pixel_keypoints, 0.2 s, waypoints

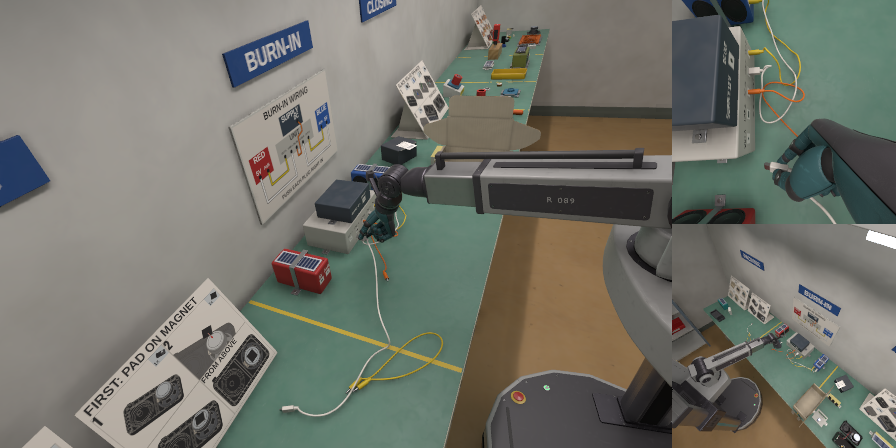R 81 38 1102, -67 64 37, 65 26 72, 0, tips 16 43 122, 18 61 122, 7 33 71, -8 29 64, -17 31 56. Base. Camera 785, -15 -80 -58

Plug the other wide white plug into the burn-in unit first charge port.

R560471546527505521530510521t505527485i502472489m501500498r500500499l501500501 B500499500
